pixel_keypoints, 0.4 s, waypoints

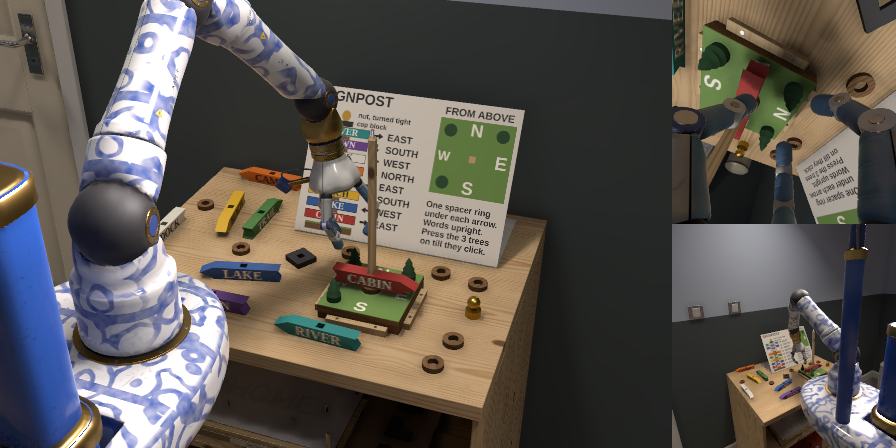R 20 16 1540, 21 90 37, 43 -43 79, 56, tips 0 -36 146, 31 18 146, -31 18 146. Base. Camera 1666, -2 -86 -51

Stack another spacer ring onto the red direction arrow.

R504397528494497538518470534t500499500i501500500m500500500 B500500500
